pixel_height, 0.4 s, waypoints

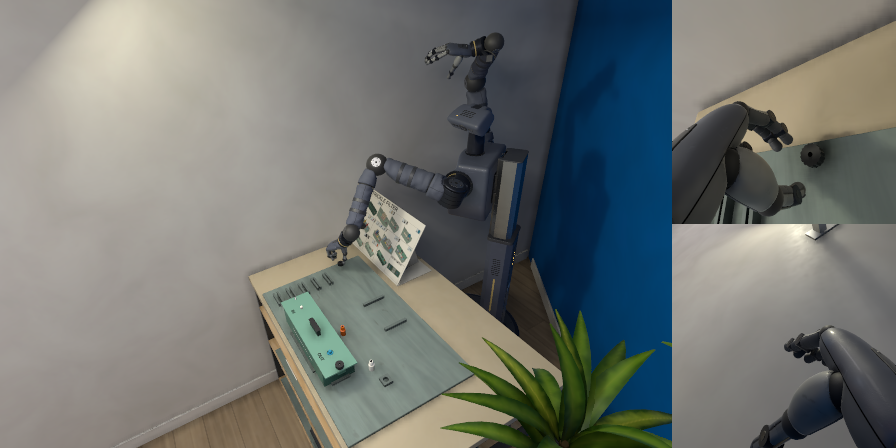R 383 393 1733, -61 73 31, -79 -60 -13, 96, tips 15 -12 123, 21 106 124, 4 106 125, -13 107 122, -28 104 102. L -99 1154 1514, -1 100 -1, 77 0 -64, 44, tips 15 -18 124, 24 -76 125, 7 -77 126, -10 -40 66, -22 -39 60. Base. Camera 1219, -5 53 84, 100 10 0

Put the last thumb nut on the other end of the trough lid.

R438068825500500499500t500500500 L339257059501501500501t500500500i500500500m500500500r499500500l500500500 B500500500
